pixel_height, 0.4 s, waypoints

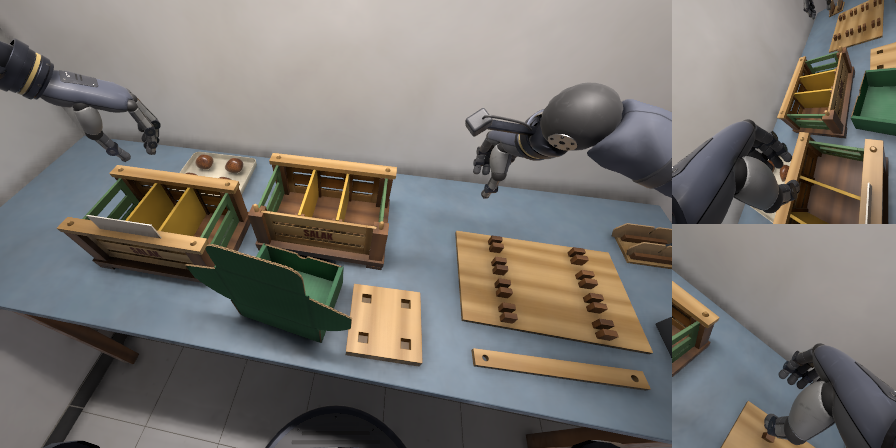R 279 389 413, 0 100 0, 13 0 99, 49, tips 15 15 124, 21 79 126, 4 79 125, -12 79 121, -28 81 109. L -341 320 413, 0 100 0, -84 0 -54, 24, tips 15 -27 124, 21 -67 126, 4 -66 125, -12 -67 122, -27 -69 109. Base. Head 0 52. Camera 604, 0 79 62, 100 0 0

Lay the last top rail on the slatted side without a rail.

R484179216500500500501t500500500i500500500m500500500r500500500l500500500 L134149285500500500501t500500500m500500500r500500500l500500500 B422500500 E501500
